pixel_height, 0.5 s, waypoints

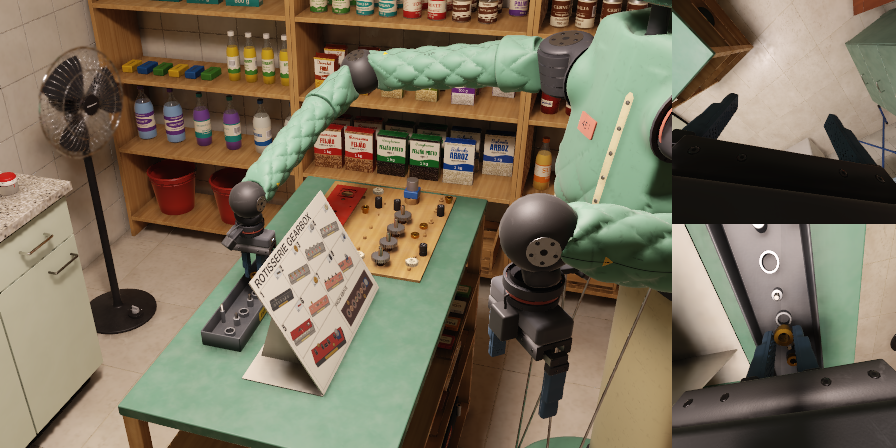R -231 1056 1586, 0 100 0, -95 0 31, 23. L 216 649 730, 0 100 0, 33 0 -94, 110. Base. Camera 1135, -1 50 86, 100 3 0

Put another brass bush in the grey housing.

R255283044500500500477 L520375486500500500500
